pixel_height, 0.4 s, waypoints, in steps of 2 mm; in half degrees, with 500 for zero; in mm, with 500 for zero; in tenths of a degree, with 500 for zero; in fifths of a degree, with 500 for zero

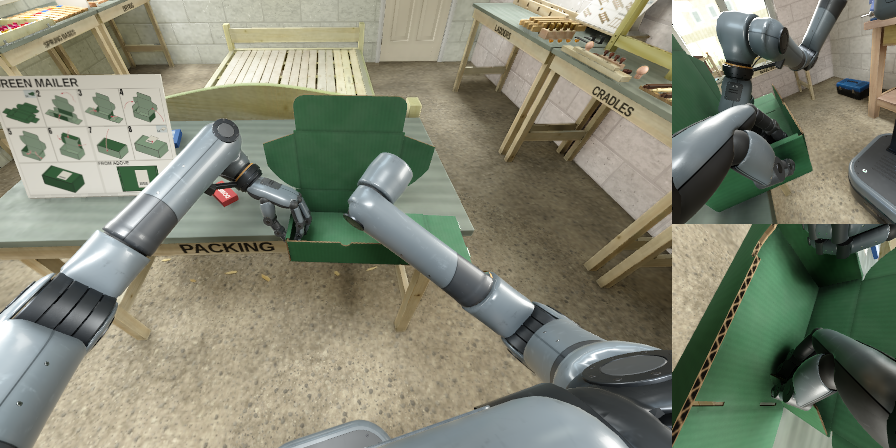R 104 502 467, 54 80 26, -79 36 50, 0, tips 17 34 124, 24 50 124, 6 47 121, -13 48 119. L -101 470 391, 16 92 -35, -98 18 2, 10, tips 17 -37 122, 25 -64 125, 6 -63 124, -14 -62 120. Base. Head -15 48. Camera 1304, 0 74 67, 100 0 0

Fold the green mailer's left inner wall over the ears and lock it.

R378224392504507518500t503533486i499486494m500500500r500501500 L296213445527489506538t500526500i502483500m500483501r499484501 B500500500
